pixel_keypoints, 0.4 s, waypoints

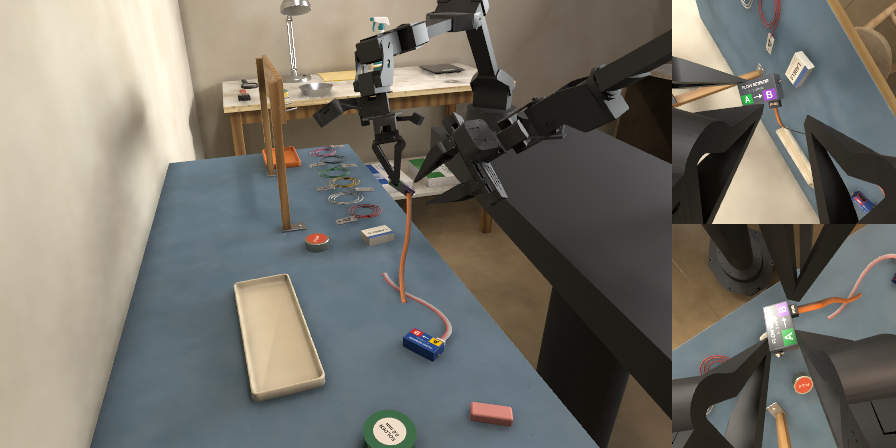R 96 -81 809, 18 96 22, -9 24 -97, 24. L 145 -56 778, -74 48 47, 40 88 -26, 40. Camera 418, -4 -89 -45

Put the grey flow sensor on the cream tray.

R544315500554420499556425511 L656387531594464508583419523
